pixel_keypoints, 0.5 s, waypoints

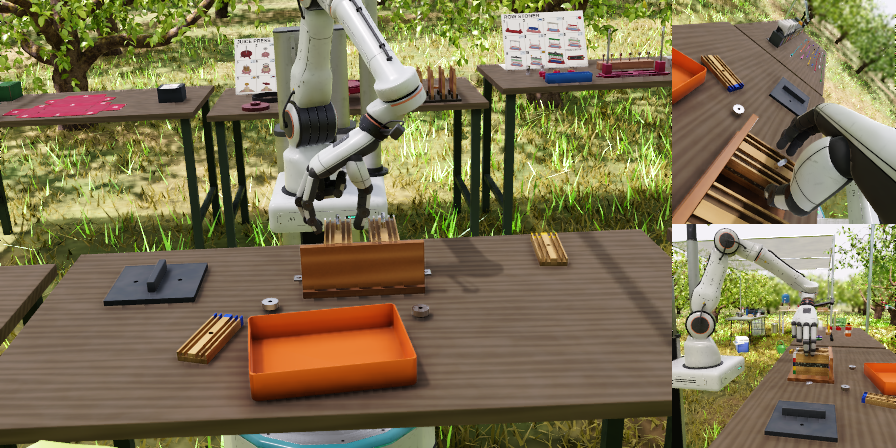R 4 -4 1607, 5 94 34, -100 4 2, 62, tips 21 25 177, 34 108 178, 9 108 178, -14 57 94, -30 55 84. Base. Camera 667, -5 -94 -34

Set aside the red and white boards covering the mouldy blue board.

R499432506519514506485517506t500508500i500496500m500495500l500500499 B500500500
